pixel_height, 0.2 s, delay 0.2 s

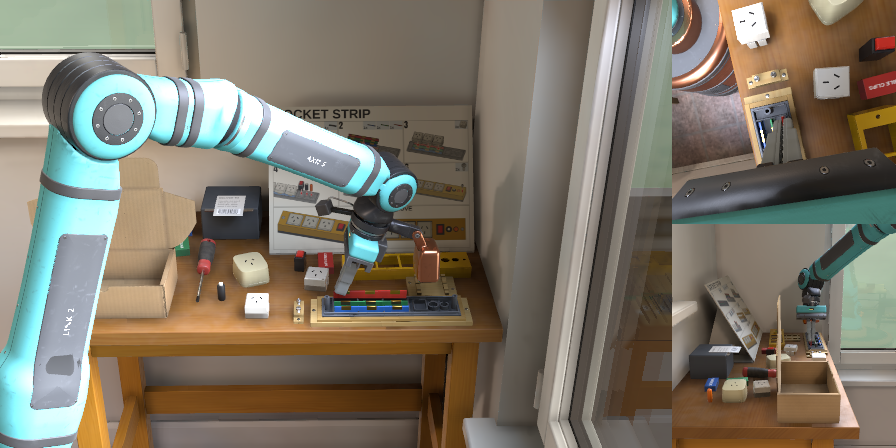R 13 869 1397, -34 94 0, -1 -1 100, 2. Base. Camera 918, 0 47 88, 100 0 0

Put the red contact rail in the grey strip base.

R341290039500500500499 B500500500
